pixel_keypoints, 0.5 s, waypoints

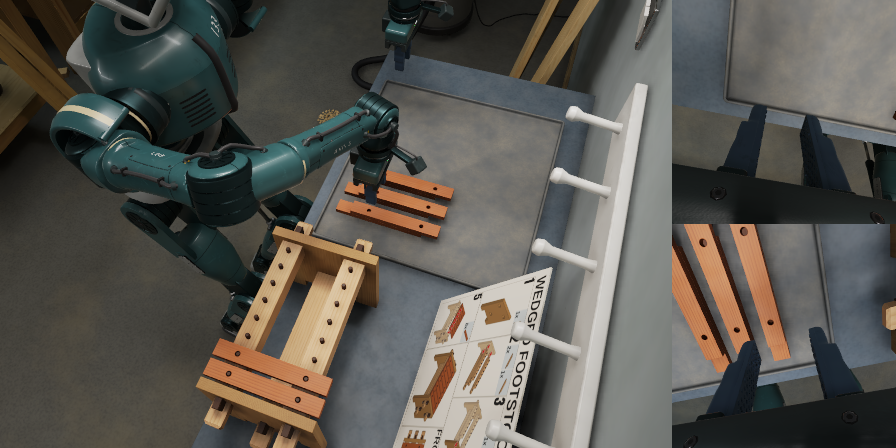R 78 -70 1063, 6 52 85, -38 80 -46, 42. L 151 -373 1223, 7 50 86, -39 81 -44, 30. Base. Camera 1863, -7 -51 -86

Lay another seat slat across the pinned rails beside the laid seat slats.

R550420583554452574545487576 L567187500 B500500500
